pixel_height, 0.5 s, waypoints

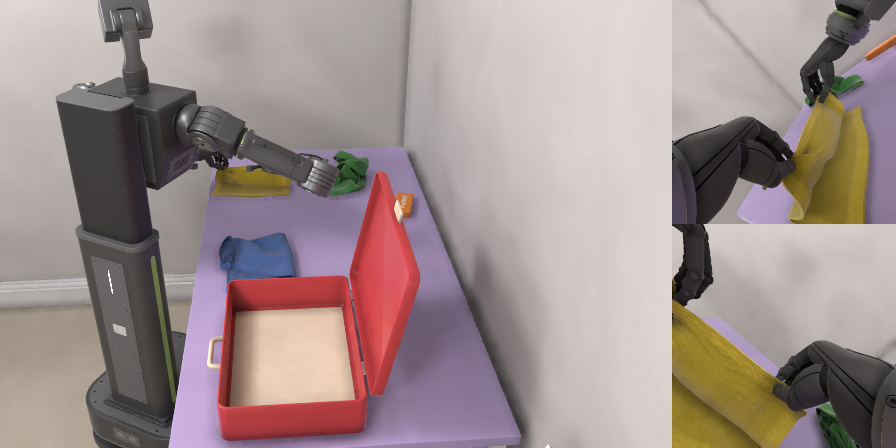R -206 1008 2092, -2 85 52, -3 -52 85, 0, tips 14 37 102, 18 48 106, 3 49 107, -11 41 102, -24 43 92. L -374 1009 2088, 37 87 31, -66 48 -57, 1, tips 15 -37 102, 19 -51 106, 3 -51 106, -11 -43 102, -24 -45 92. Base. Camera 1097, 0 51 86, 100 0 0

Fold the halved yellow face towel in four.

R272151112480501500500t501516492i498486494m501490496r500501500l500501500 L223153109488487514499t500484492i499515494m500508497r500500500l500500500 B500500500
